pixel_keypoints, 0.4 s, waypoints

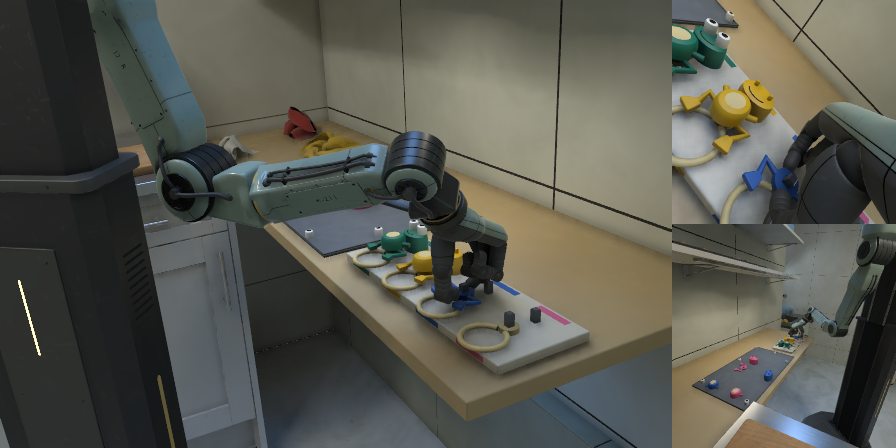R 192 108 986, 7 94 33, 73 -27 62, 14, tips 22 33 129, 24 78 131, 8 54 76, -13 52 68. Base. Camera 493, -8 -93 -36

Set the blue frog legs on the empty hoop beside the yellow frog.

R626492500618612498634599501t500499500i500501500m500500500r500499501
